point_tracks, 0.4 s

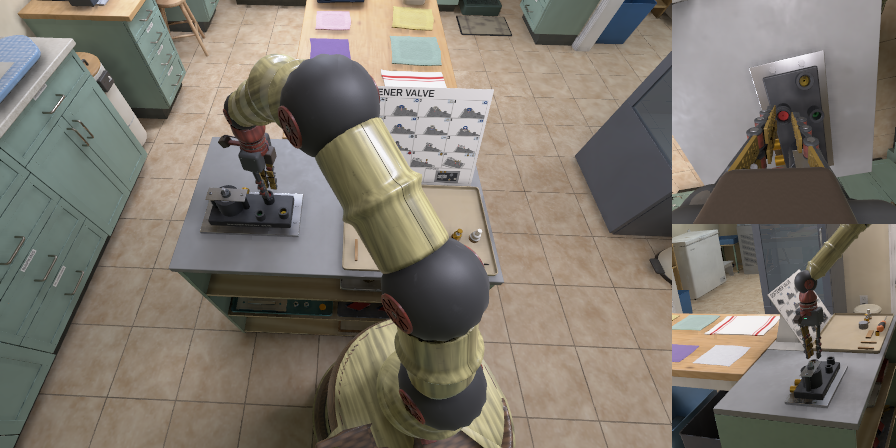R -202 -105 939, 0 52 86, -21 84 -51, 25. Camera 861, 0 -51 -86
0: (257.4, 158.8, 0.836)
1: (268.3, 181.2, 0.950)
2: (263.3, 193.2, 0.928)

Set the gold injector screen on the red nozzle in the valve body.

0: (288.9, 164.7, 0.798)
1: (295.7, 186.7, 0.913)
2: (292.5, 200.7, 0.888)
